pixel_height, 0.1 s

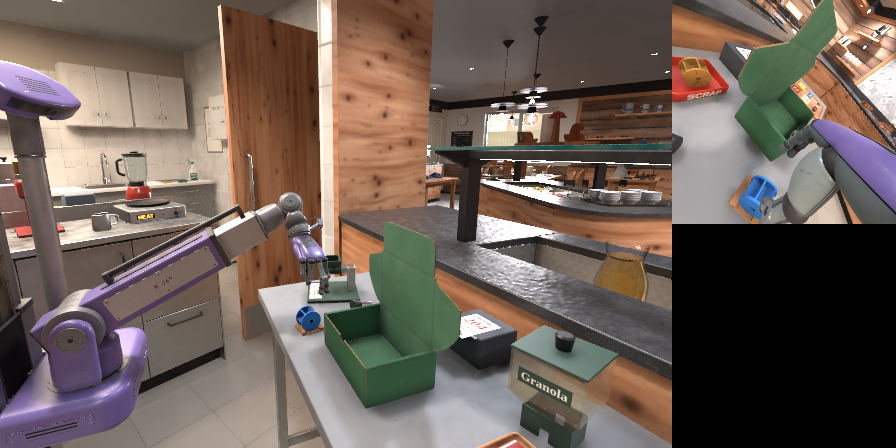R -58 356 870, -2 100 -5, 56 -3 -83, 64, tips 15 8 122, 24 87 123, 6 87 123, -8 31 78, -18 32 70. Base. Camera 482, 0 21 98, 100 1 0

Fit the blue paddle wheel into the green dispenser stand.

R310294099505509498501t500500500i500500500m500500500r500500500l500500501 B500500500
